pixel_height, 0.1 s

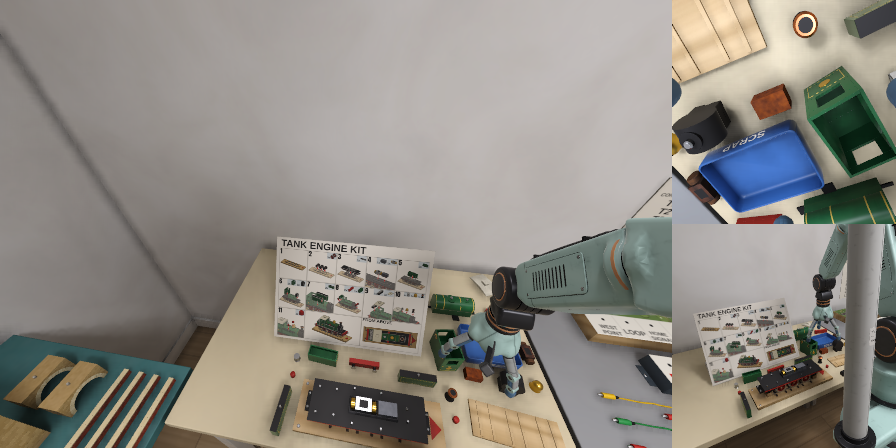R 335 604 255, 6 100 -1, -41 3 91, 142, tips 0 -80 147, 70 40 147, -70 40 146. Base. Camera 716, 0 63 78, 100 0 0

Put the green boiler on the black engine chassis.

R475335108502525502500i500500500m500500500
